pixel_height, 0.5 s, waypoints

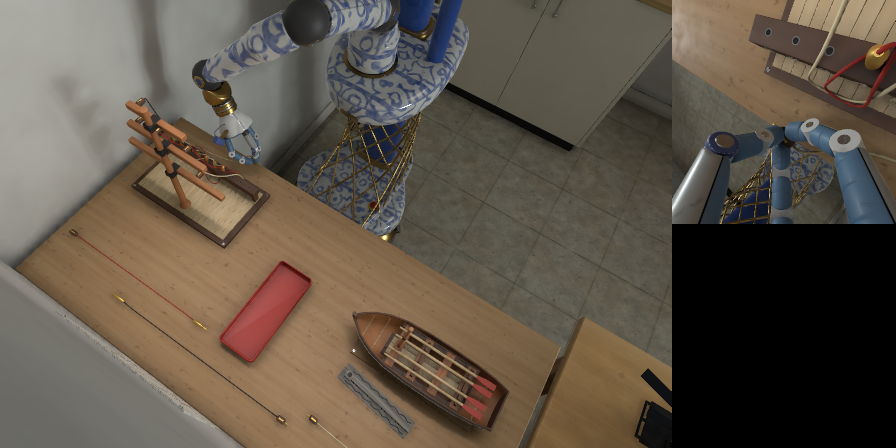R -170 1090 778, 40 83 -39, -60 56 57, 6, tips 0 -9 144, 12 3 144, -12 4 144. Base. Camera 1152, 5 88 47, 100 -6 0

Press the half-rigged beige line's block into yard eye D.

R233126138506551510494t500507496i481496489m518495490 B500500500
